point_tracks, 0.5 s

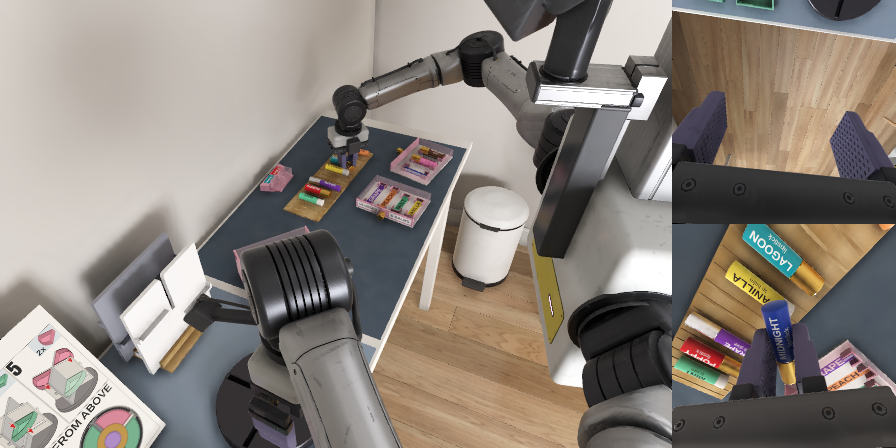R 29 -173 1304, -2 67 74, 93 -26 25, 18. L -33 172 503, 0 73 69, 47 -61 64, 94. Base. Camera 834, -1 -73 -68
0: (347.5, 122.0, 1.215)
1: (339.3, 160.3, 1.299)
2: (352.5, 157.1, 1.309)
10: (297.7, 321.2, 0.420)
11: (329.6, 346.7, 0.539)
12: (273.4, 438.0, 0.466)
base: (0.000, 0.000, 0.000)

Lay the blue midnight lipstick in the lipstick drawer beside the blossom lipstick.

0: (359.5, 120.7, 1.217)
1: (354.0, 156.5, 1.310)
2: (365.7, 158.2, 1.303)
10: (297.8, 321.2, 0.421)
11: (329.6, 346.7, 0.540)
12: (273.5, 437.9, 0.466)
